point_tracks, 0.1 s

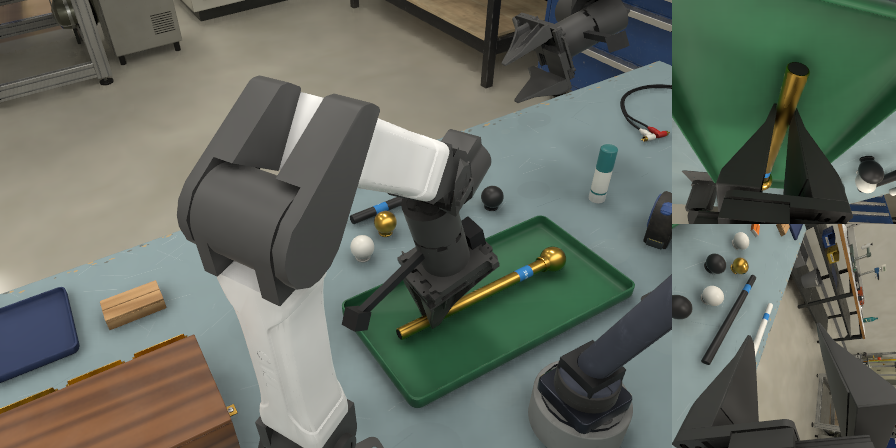R 267 -214 901, -88 47 5, -44 -76 -48, 60. L 120 118 778, 31 62 72, -47 -56 68, 15. Camera 614, -7 -77 -63
0: (588.5, 39.2, 0.895)
1: (523.2, 101.8, 0.920)
2: (507.3, 54.4, 0.882)
10: (408.1, 262.0, 0.691)
11: (421.5, 306.7, 0.790)
12: (437.1, 325.0, 0.766)

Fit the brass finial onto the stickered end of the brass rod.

0: (588.2, 39.1, 0.895)
1: (523.1, 101.8, 0.920)
2: (507.2, 54.5, 0.882)
10: (409.3, 263.1, 0.696)
11: (425.4, 308.7, 0.791)
12: (436.5, 321.7, 0.774)
